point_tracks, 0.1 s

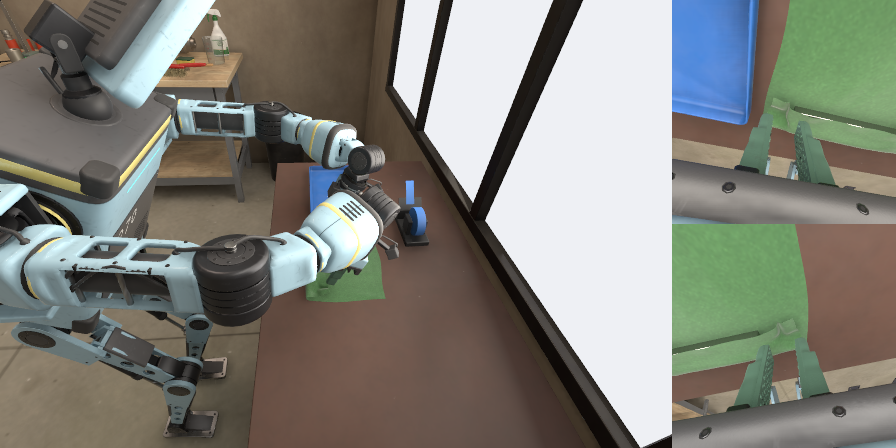R -10 118 741, -43 71 56, 7 65 -76, 24. L -16 -10 888, -43 70 57, 7 66 -75, 24. Base. Camera 634, 3 -76 -65
0: (354.6, 238.7, 0.674)
1: (330.2, 266.4, 0.758)
2: (331.3, 280.7, 0.725)
10: (349.0, 186.6, 0.820)
11: (329.8, 224.4, 0.872)
12: (328.9, 214.3, 0.904)
base: (0.000, 0.000, 0.000)

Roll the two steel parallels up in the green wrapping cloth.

0: (358.2, 236.2, 0.666)
1: (345.4, 266.4, 0.758)
2: (347.2, 280.8, 0.725)
10: (351.1, 184.0, 0.812)
11: (342.6, 224.5, 0.872)
12: (341.2, 214.4, 0.905)
